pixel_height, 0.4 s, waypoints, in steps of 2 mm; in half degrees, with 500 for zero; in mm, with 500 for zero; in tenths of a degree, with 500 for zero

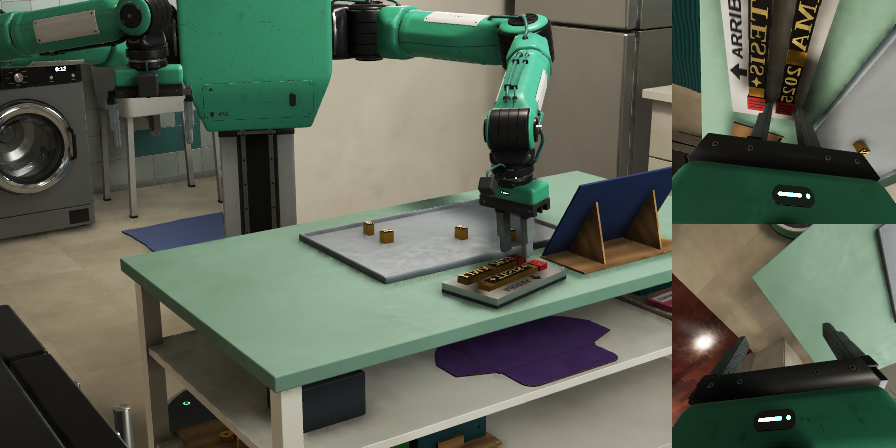R -319 351 1695, 0 100 0, 99 0 12, 110. L 295 543 1643, 9 99 9, -70 0 72, 34. Base. Camera 1450, -1 29 96, 100 2 0

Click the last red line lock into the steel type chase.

R152137550 L509208490495500506500 B500500500
